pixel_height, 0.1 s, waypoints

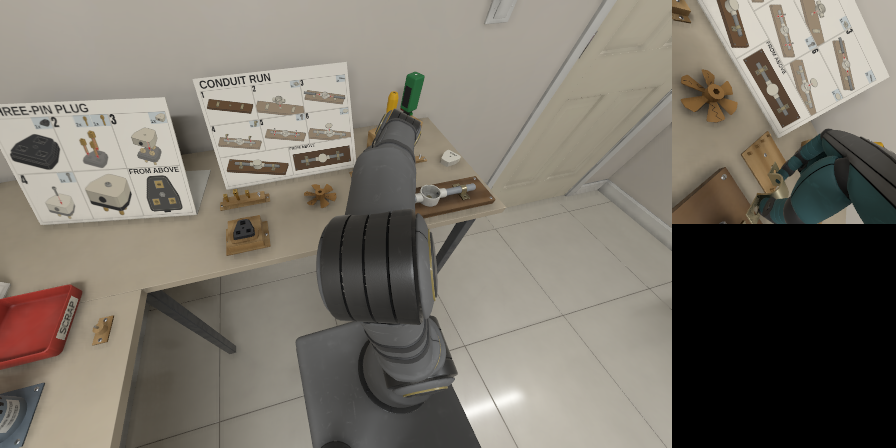R 102 456 499, 21 98 2, -32 5 95, 11, tips 13 22 104, 13 54 105, 5 37 53. Base. Head -16 53. Camera 577, 0 80 60, 100 0 0

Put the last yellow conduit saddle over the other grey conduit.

R379182096505508500489t501511497i502490497m500500500 B500499500 E499500
